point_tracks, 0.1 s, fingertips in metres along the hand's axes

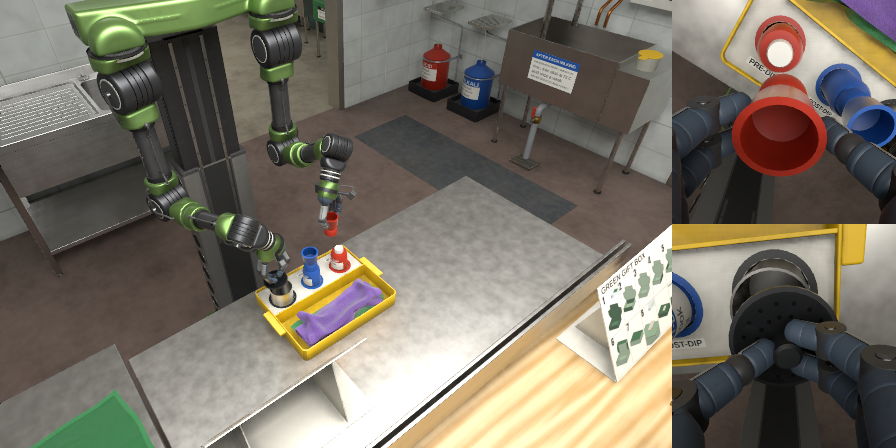R -186 158 1458, 3 76 65, -80 41 -44, 5, tips 0 -13 144, 12 9 146, -12 10 146. L -19 -13 1492, 3 75 66, -39 61 -69, 39, tips 0 27 144, 12 -28 147, -12 -29 147. Base. Camera 1216, -3 -76 -65
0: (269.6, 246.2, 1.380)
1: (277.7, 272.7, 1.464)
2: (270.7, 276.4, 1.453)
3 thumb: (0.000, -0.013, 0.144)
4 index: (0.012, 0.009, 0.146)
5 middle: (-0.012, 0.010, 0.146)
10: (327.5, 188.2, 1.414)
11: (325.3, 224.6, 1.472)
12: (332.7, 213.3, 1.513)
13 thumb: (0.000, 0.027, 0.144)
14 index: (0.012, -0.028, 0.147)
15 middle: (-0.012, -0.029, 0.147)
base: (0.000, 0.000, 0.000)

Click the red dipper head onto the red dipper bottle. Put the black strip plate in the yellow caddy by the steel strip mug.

0: (270.3, 245.1, 1.382)
1: (277.6, 272.0, 1.465)
2: (272.1, 275.0, 1.456)
3 thumb: (0.000, 0.010, 0.132)
4 index: (0.012, -0.012, 0.135)
5 middle: (-0.012, -0.012, 0.135)
10: (328.2, 187.4, 1.417)
11: (326.8, 222.3, 1.480)
12: (332.3, 214.0, 1.510)
13 thumb: (0.000, -0.001, 0.133)
14 index: (0.012, -0.002, 0.138)
15 middle: (-0.012, -0.003, 0.138)
